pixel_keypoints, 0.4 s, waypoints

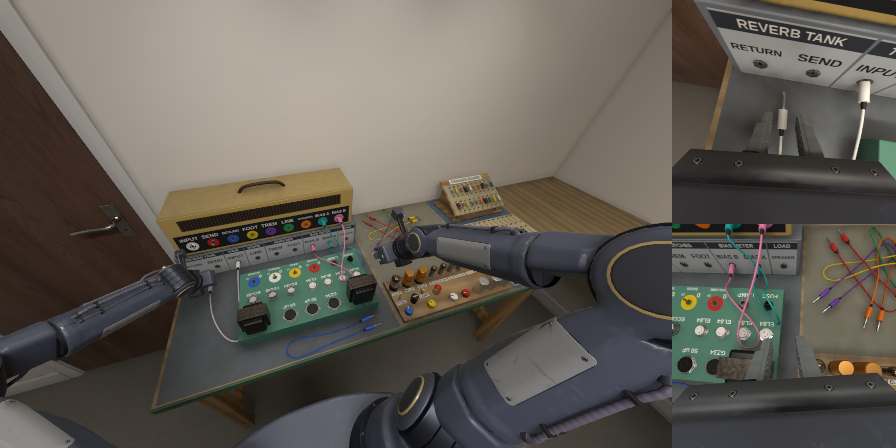R 142 91 689, -26 25 93, 91 -27 32, 28. L -457 207 784, -21 27 94, 93 -25 28, 28. Base. Head -16 41. Camera 726, 0 -75 -66

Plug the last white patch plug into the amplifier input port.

R566534500 L361595543 B500500500 E501500
